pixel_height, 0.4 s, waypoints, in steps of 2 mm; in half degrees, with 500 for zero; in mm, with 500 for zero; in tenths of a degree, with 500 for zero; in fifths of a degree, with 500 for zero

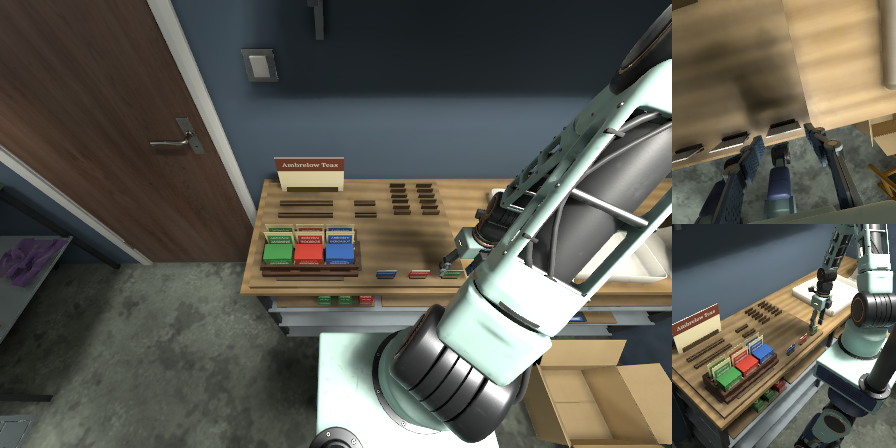R 354 697 325, 0 100 0, 100 0 0, 70. Base. Head 0 55. Camera 1580, 0 82 57, 100 0 0

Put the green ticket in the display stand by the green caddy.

R455269440500500500480 B500500500
